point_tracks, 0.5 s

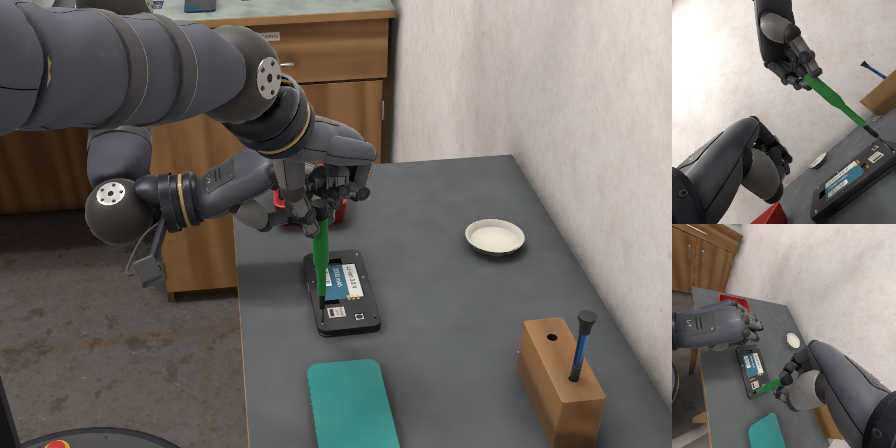R -17 -5 845, 4 82 57, 63 -46 63, 1, tips 15 37 124, 15 62 125, 7 45 63, -10 43 56, -22 42 51. L -15 -18 977, 85 29 44, -51 69 52, 0, tips 21 -44 81, 17 -48 124, 6 -44 74, -10 -40 66, -23 -38 60. Base. Camera 1489, -1 -83 -56
0: (311.0, 105.9, 0.777)
1: (310.4, 223.1, 0.838)
2: (324.4, 213.2, 0.852)
3: (0.015, 0.037, 0.124)
4: (0.015, 0.062, 0.125)
5: (0.007, 0.045, 0.063)
6: (-0.010, 0.043, 0.056)
7: (-0.022, 0.042, 0.051)
10: (223.4, 172.7, 0.925)
11: (316.7, 213.4, 0.983)
12: (325.7, 200.9, 0.972)
13: (0.021, -0.044, 0.081)
14: (0.017, -0.048, 0.124)
15: (0.006, -0.044, 0.074)
16: (-0.010, -0.040, 0.066)
17: (-0.023, -0.038, 0.060)
base: (0.000, 0.000, 0.000)

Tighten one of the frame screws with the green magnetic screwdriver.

0: (310.3, 108.4, 0.781)
1: (308.0, 224.6, 0.842)
2: (324.8, 217.3, 0.852)
3: (0.018, 0.055, 0.117)
4: (0.019, 0.043, 0.118)
6: (-0.010, 0.042, 0.056)
7: (-0.021, 0.041, 0.051)
10: (223.9, 172.8, 0.925)
11: (317.2, 213.5, 0.983)
12: (326.1, 201.0, 0.972)
14: (0.017, -0.048, 0.125)
15: (0.006, -0.044, 0.075)
